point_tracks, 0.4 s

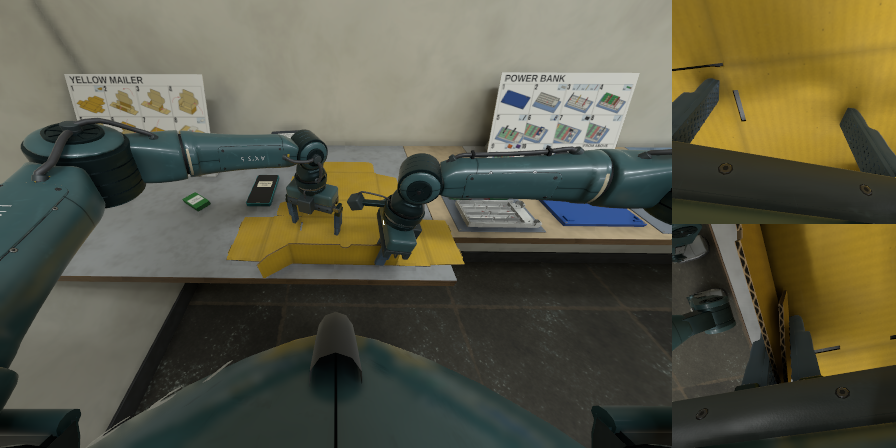R 97 72 494, -15 67 72, 2 -73 68, 12. L -53 -1 587, 1 69 73, 93 26 -25, 110. Base. Head 0 46. Camera 436, 0 -70 -72
0: (398.0, 217.9, 0.407)
1: (379.7, 261.5, 0.483)
2: (378.0, 249.7, 0.505)
10: (310.8, 185.7, 0.499)
11: (338.0, 229.3, 0.570)
12: (292.7, 216.5, 0.603)
base: (0.000, 0.000, 0.000)
head: (-0.001, 0.801)

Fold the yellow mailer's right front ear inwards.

0: (399.0, 222.3, 0.401)
1: (380.3, 266.0, 0.477)
2: (378.6, 254.0, 0.498)
10: (311.4, 194.7, 0.500)
11: (337.0, 237.9, 0.571)
12: (291.9, 223.7, 0.602)
